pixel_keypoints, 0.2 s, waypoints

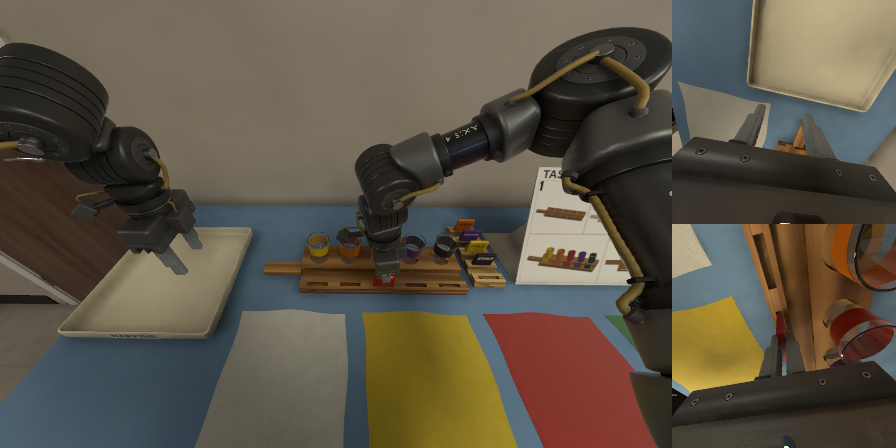R 120 124 544, 18 72 67, 1 -68 73, 7. L -291 62 439, 1 73 68, 1 -68 73, 51. Base. Head 0 43. Camera 1346, 0 -73 -68

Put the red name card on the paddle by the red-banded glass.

R546527505548581510547571500 L319475502 B500500500 E499500
